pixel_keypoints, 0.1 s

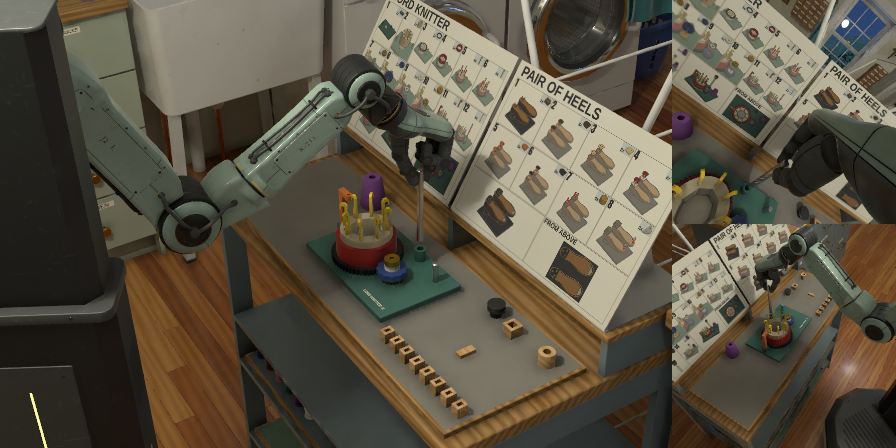R 147 -85 1877, 7 82 57, 86 -34 38, 0, tips 20 43 148, 22 68 150, 8 53 76, -13 51 68. Base. Camera 1202, -5 -83 -56

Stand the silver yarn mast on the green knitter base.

R581340502t502513496i502486495m500499500r500500500 B500500500
